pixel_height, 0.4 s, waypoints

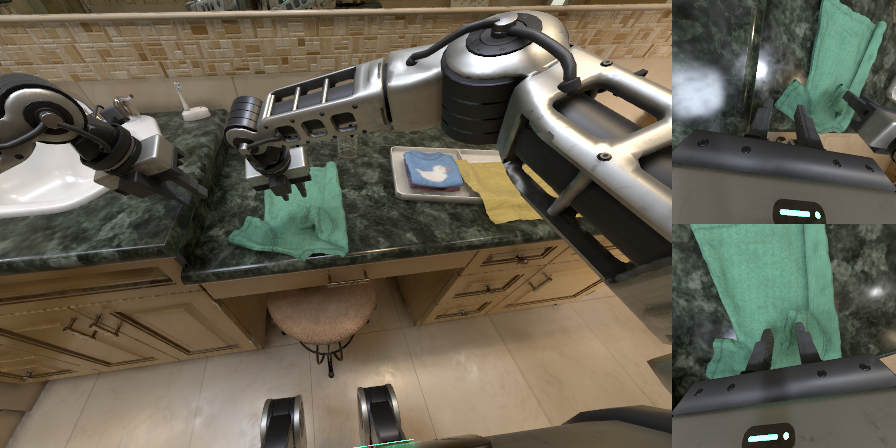R -95 343 404, 13 91 38, 98 -17 9, 31. L -279 295 342, 25 90 35, 95 -30 11, 31. Base. Head -6 48. Camera 433, 0 74 67, 100 0 0

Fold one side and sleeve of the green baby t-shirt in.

R318157088540475528502 L191194138 B500500500
